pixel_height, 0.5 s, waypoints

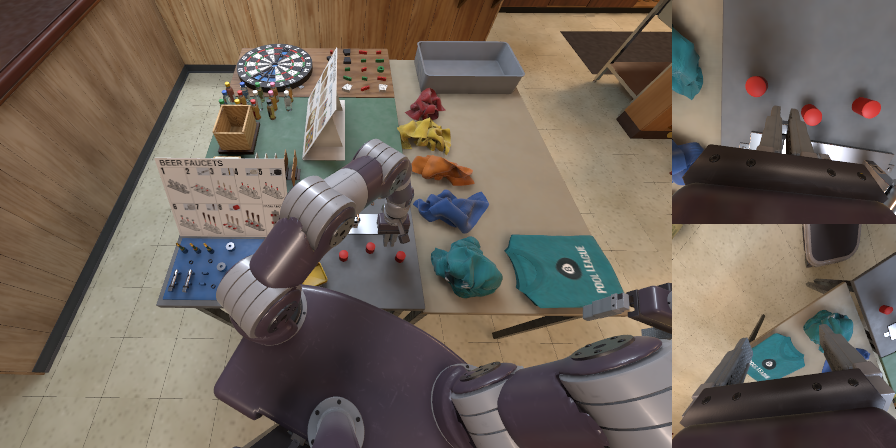R 552 561 96, 0 100 0, -91 0 42, 94. L 179 844 414, 1 99 -17, -100 1 1, 12. Base. Head 25 60. Camera 920, 0 87 50, 100 0 0

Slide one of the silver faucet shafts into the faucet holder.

R619324360500500500500 L387239077501499500497 B500500500
